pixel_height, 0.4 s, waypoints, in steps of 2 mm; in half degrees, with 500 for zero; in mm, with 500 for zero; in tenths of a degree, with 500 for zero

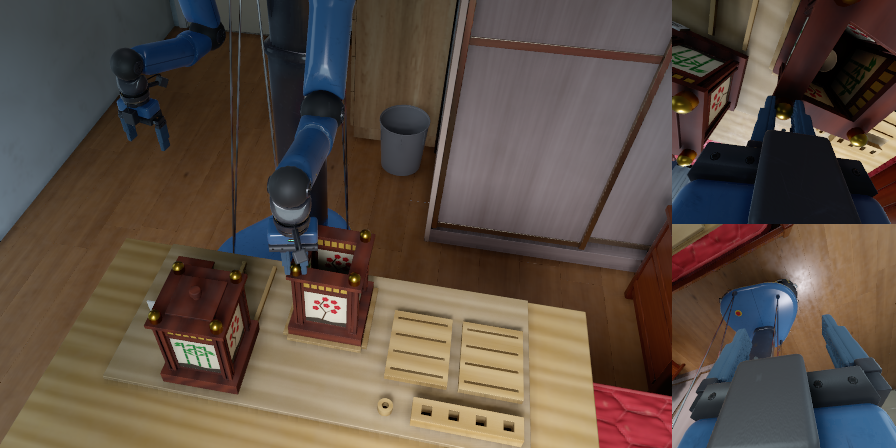R -497 967 1231, 0 100 -1, -92 0 40, 94. L -85 937 774, 0 100 1, 100 0 3, 23. Base. Camera 1940, 0 72 69, 100 0 0

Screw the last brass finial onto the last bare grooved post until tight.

R147139486 L295266500500502500515 B500500500
